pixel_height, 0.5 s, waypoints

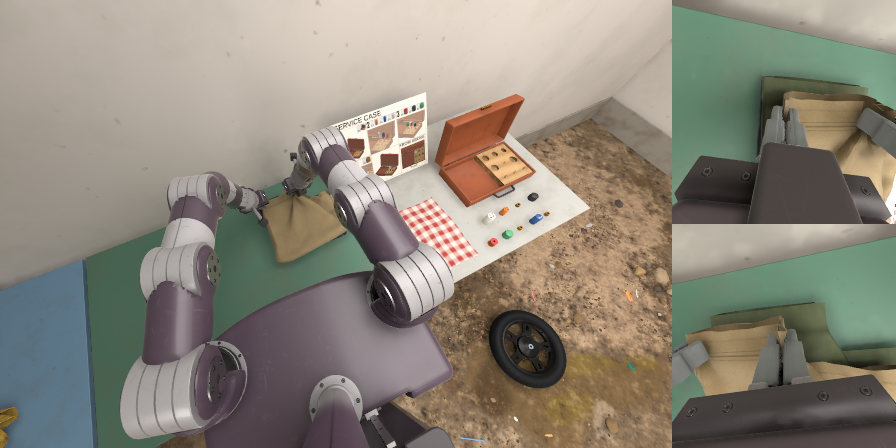R -172 865 594, -35 90 25, 84 18 51, 8. L -284 867 533, 4 90 44, 91 -21 35, 6. Base. Camera 949, 0 89 46, 100 0 0

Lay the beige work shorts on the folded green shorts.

R291190057502500500498 L260203057499499499501 B500500500
